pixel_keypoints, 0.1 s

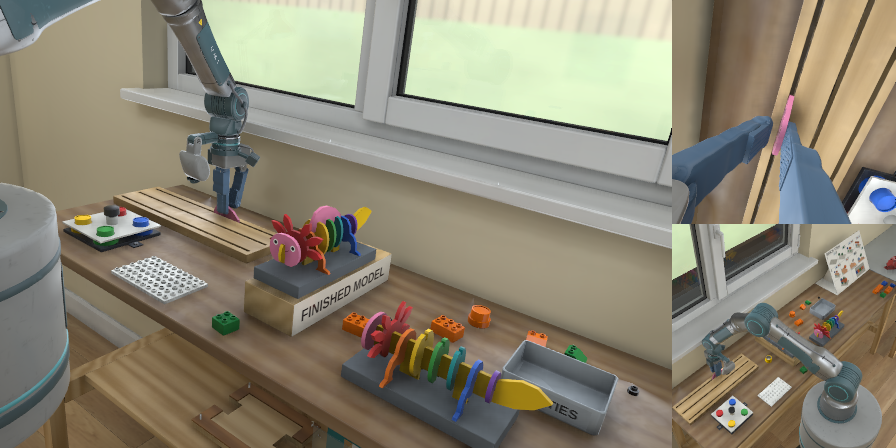R -266 -39 1272, -10 93 35, -60 23 -77, 16. Base. Camera 481, 10 -93 -35

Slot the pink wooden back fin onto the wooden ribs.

R389404501394475501383479501 B500500500
